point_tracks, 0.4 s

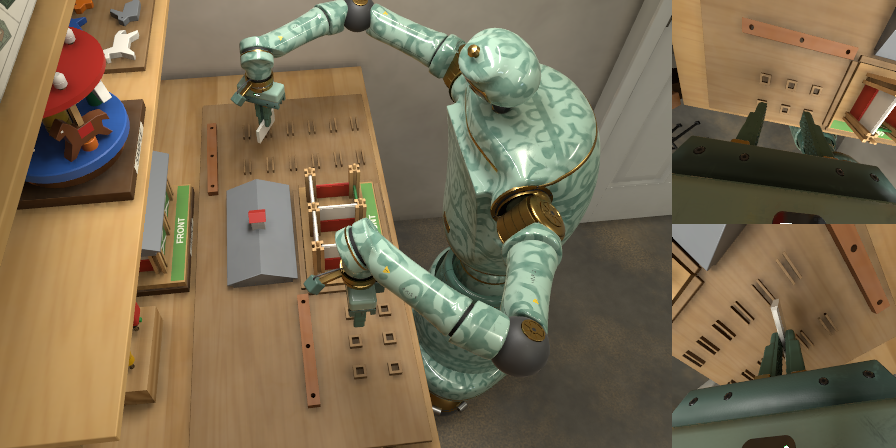R -188 -272 1539, -1 61 80, -94 -28 21, 7. L 40 162 1117, 0 61 80, -11 -79 60, 46. Base. Camera 1193, 0 -60 -80
0: (259.3, 83.4, 1.444)
1: (268.4, 120.9, 1.536)
2: (259.1, 118.4, 1.542)
10: (358.3, 274.0, 1.021)
11: (354.0, 292.7, 1.137)
12: (358.5, 323.2, 1.097)
base: (0.000, 0.000, 0.000)

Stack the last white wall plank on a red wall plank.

0: (277.8, 88.3, 1.389)
1: (284.3, 127.4, 1.480)
2: (278.3, 124.0, 1.488)
10: (358.4, 274.0, 1.021)
11: (354.0, 292.7, 1.136)
12: (358.5, 323.2, 1.096)
